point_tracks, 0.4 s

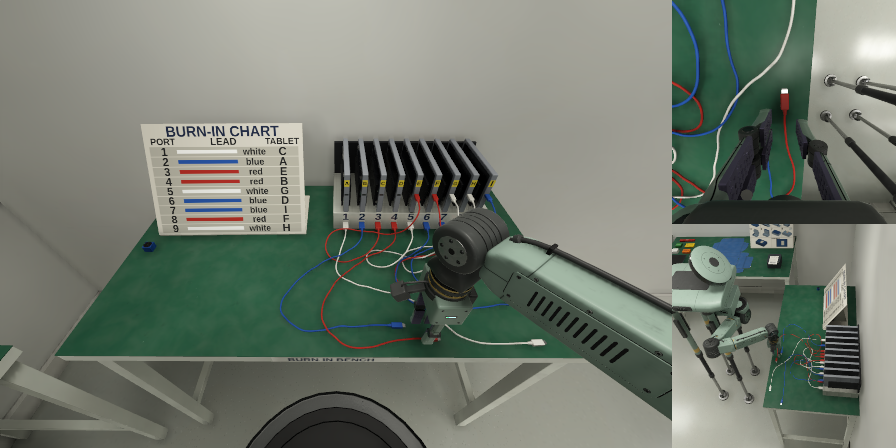R 174 199 514, 0 73 69, 0 69 -73, 29. Base. Head 0 43. Camera 1352, 0 -73 -69
0: (441.9, 292.0, 0.431)
1: (422.0, 314.1, 0.532)
2: (428.1, 338.6, 0.496)
base: (0.000, 0.000, 0.000)
head: (0.002, 0.759)

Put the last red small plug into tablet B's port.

0: (440.9, 294.0, 0.435)
1: (421.3, 315.5, 0.536)
2: (427.4, 339.9, 0.500)
